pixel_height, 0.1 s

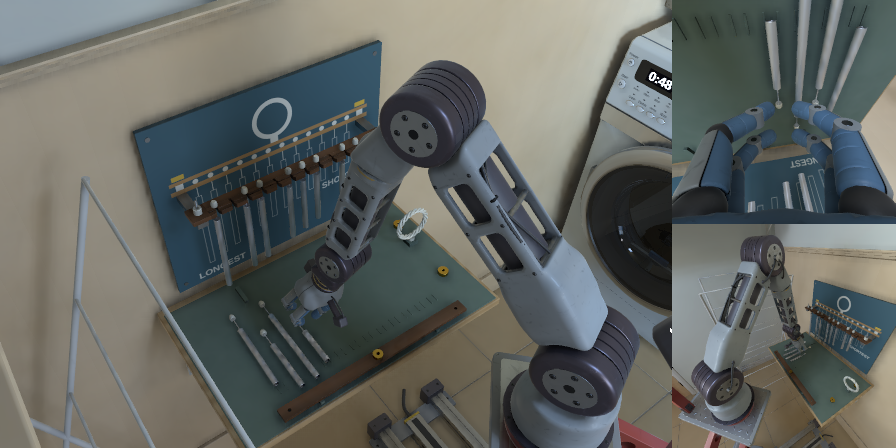R -74 1075 814, -32 92 23, -82 -15 -55, 18, tips 18 -17 147, 18 17 146, -18 17 147, -18 -17 147. Base. Camera 1165, -1 71 70, 100 1 0

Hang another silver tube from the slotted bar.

R309323064483497478501t500500500i500500500m500500500r500501499 B500500500
